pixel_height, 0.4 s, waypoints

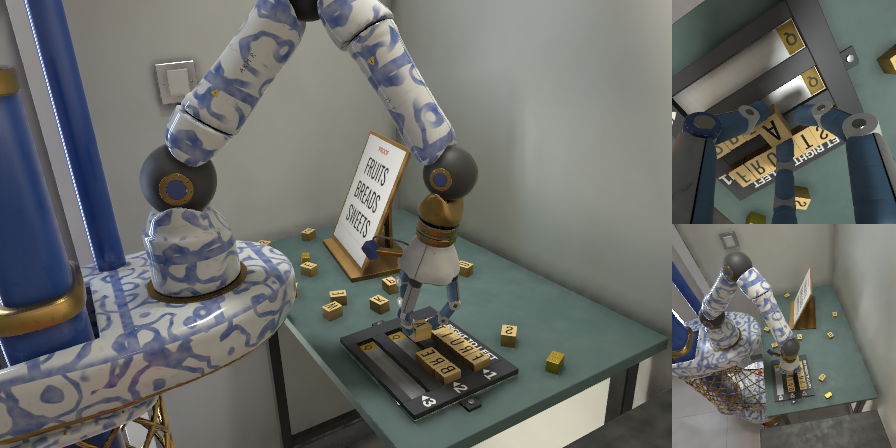R 92 457 729, -20 97 11, 55 2 84, 29, tips 0 -23 147, 16 9 144, -21 14 147. Base. Camera 523, -3 36 93, 100 8 0

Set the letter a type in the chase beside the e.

R414321065499500500485t500505498i500500500m505493497
